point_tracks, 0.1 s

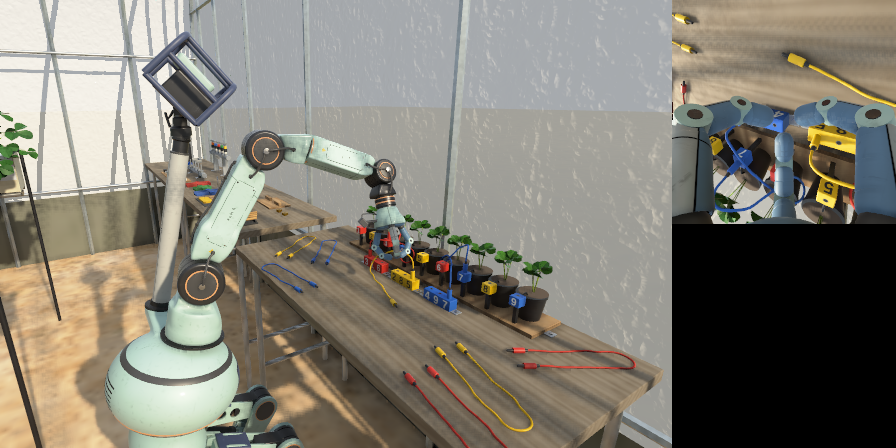R 172 99 1153, 18 98 -11, 3 10 99, 22, tips 0 -19 133, 17 9 133, -17 10 133. Base. Camera 561, -1 -95 -30
0: (387.2, 216.6, 1.166)
1: (396.1, 257.5, 1.132)
2: (394.4, 257.7, 1.175)
3: (0.000, -0.019, 0.133)
4: (0.017, 0.009, 0.133)
5: (-0.017, 0.010, 0.133)
base: (0.000, 0.000, 0.000)

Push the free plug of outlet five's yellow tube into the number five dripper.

0: (383.0, 232.7, 1.194)
1: (392.3, 272.0, 1.147)
2: (388.5, 273.7, 1.188)
4: (0.016, 0.009, 0.133)
